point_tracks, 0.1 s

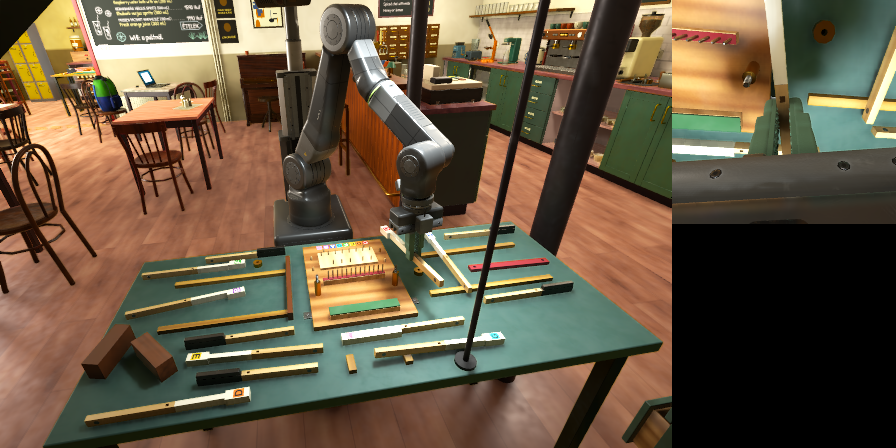R 183 70 822, 5 89 46, 95 -19 27, 9. Base. Camera 1323, -3 -87 -49
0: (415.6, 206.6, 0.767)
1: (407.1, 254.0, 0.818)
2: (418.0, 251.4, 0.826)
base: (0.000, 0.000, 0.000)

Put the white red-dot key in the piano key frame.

0: (396.4, 207.2, 0.781)
1: (390.0, 253.2, 0.834)
2: (398.0, 252.0, 0.838)
